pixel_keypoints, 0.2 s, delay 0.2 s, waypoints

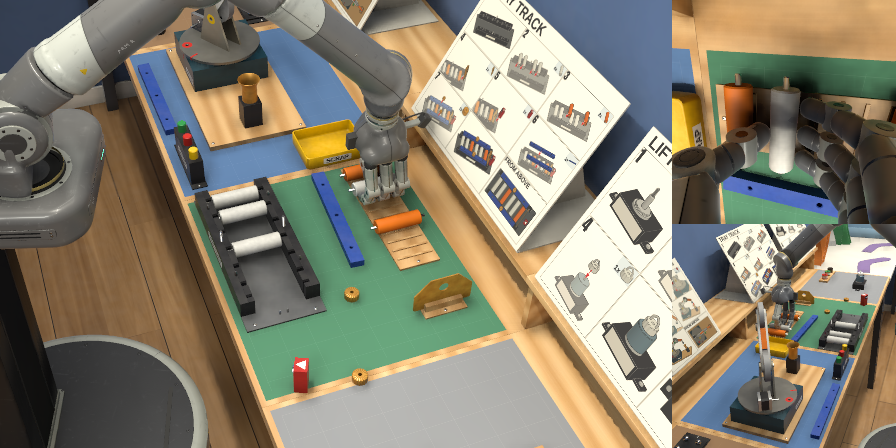R 75 -84 1859, -4 60 80, 35 76 -55, 26, tips 0 -26 175, 30 24 178, 0 24 178, -30 23 178. Base. Camera 1238, 1 -73 -68

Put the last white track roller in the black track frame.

R541374501533424500541446502t500500500i500495500m500494500r500496501 B500500500
